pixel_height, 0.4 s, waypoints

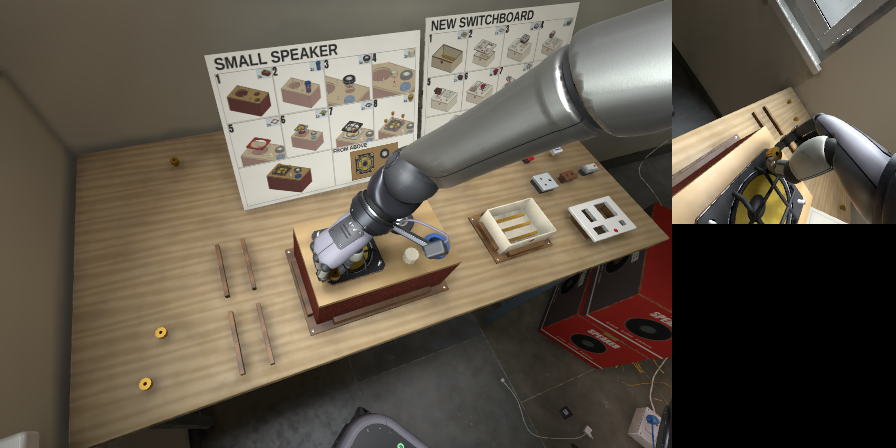R 41 486 207, -1 100 1, -87 -1 -48, 6, tips 13 26 104, 14 50 105, 6 38 53, -8 36 47. Base. Camera 630, 8 85 52, 100 -9 0

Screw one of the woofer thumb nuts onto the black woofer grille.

R333273143500562499494t502517494i502486495r500500501 B500500500
